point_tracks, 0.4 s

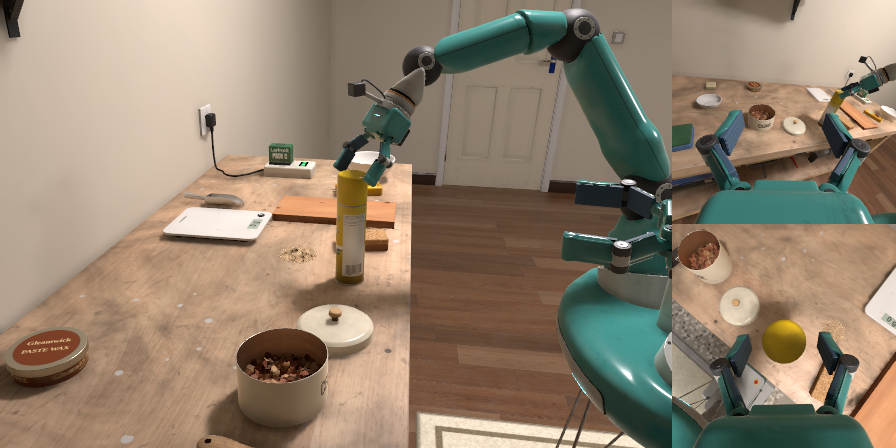R 33 -90 968, -53 85 -2, -54 -32 77, 83. L 230 -7 528, -88 -13 45, 45 -49 74, 96. Camera 1377, 2 -93 -38
0: (388.3, 117.5, 0.970)
1: (369.9, 180.8, 0.928)
2: (337.4, 166.4, 1.007)
10: (714.3, 231.7, 0.474)
11: (574.9, 189.2, 0.572)
12: (560.1, 246.5, 0.485)

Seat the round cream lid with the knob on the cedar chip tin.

0: (416.4, 84.2, 0.981)
1: (401.7, 146.1, 0.933)
2: (363.0, 133.1, 1.023)
10: (714.8, 231.8, 0.474)
11: (575.3, 189.3, 0.572)
12: (560.5, 246.5, 0.485)
